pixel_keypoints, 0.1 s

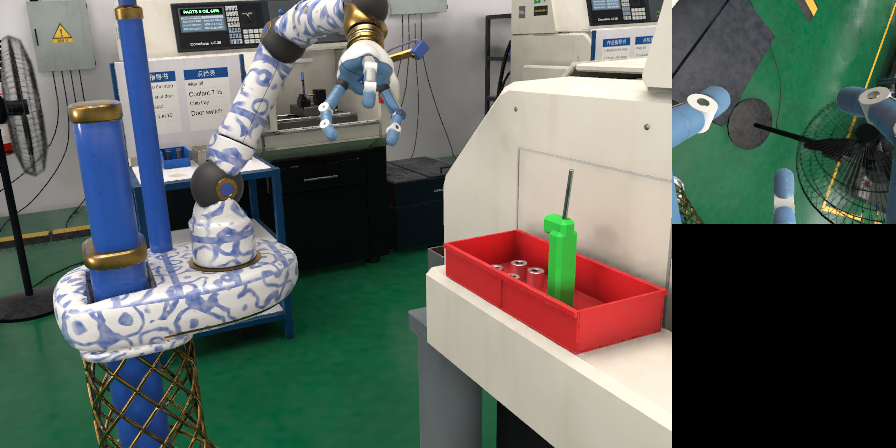R 42 -149 962, -4 85 -52, -82 -32 -48, 86, tips 0 -52 147, 44 25 147, -44 25 147. Camera 1371, -6 -96 -28

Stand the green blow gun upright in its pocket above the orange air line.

R535264497564376506513329489t500500500i500500500m500500500
